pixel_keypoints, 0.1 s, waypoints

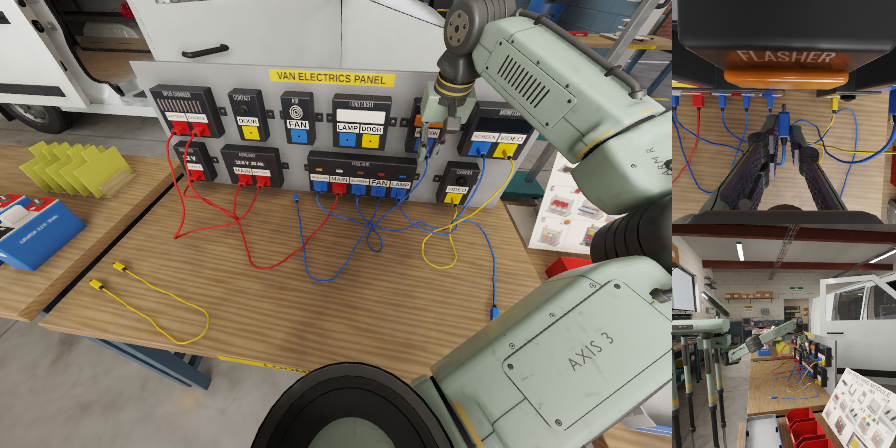R 214 -172 572, 3 49 87, 99 9 -9, 13. Base. Head 8 46. Camera 530, 0 -70 -72

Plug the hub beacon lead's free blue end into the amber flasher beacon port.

R608312532585381525594383527 B500499500 E501499
